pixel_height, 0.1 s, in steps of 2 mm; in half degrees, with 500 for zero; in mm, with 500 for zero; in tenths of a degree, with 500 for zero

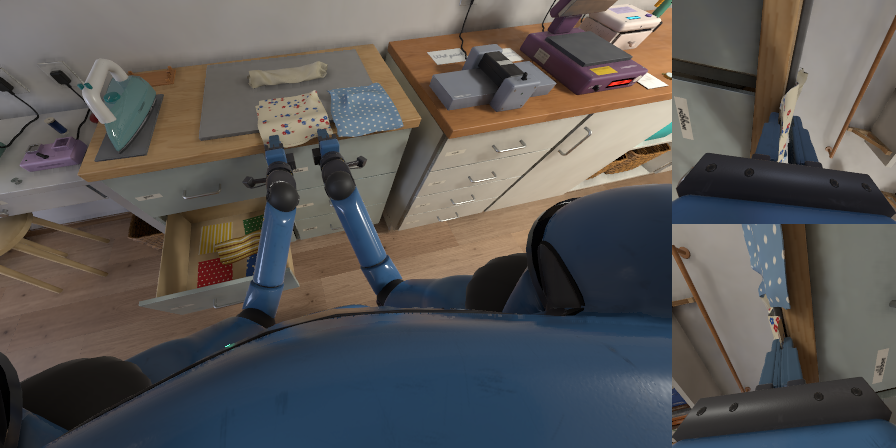R -42 473 568, -23 10 97, 2 99 -10, 3. L -181 474 534, -23 10 97, -2 -99 10, 18. Base. Camera 1334, 0 88 48, 100 0 0

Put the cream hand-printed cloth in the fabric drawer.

R321134431500500500497 L275142430 B500500500
